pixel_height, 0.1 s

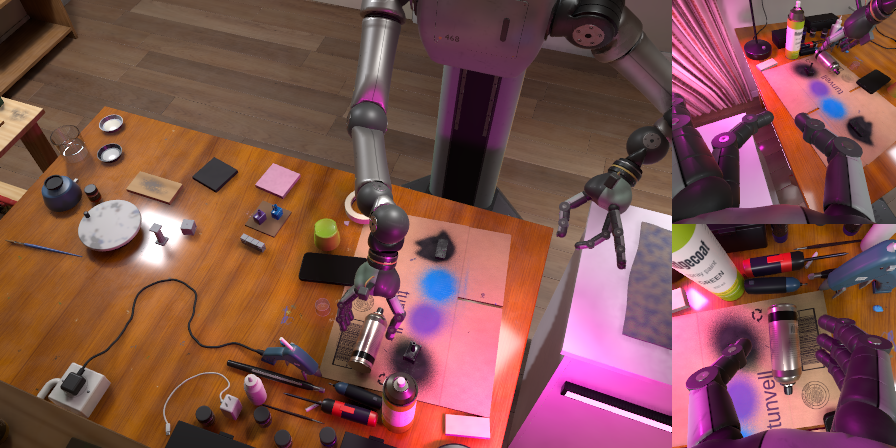R 10 1115 567, -20 84 -50, -93 0 36, 77, tips 0 -48 145, 23 46 147, 0 46 147, -23 46 146. L 430 997 696, -64 50 -59, -67 1 74, 24, tips 0 22 145, 23 -103 129, 0 -20 147, -23 -103 129. Camera 1217, -4 80 60, 100 5 0

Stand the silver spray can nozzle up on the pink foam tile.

R368325098500500500499t500500500i500501500m500501500r500501500 L572236220500500500501t500500500i500500500m500500500r500500500
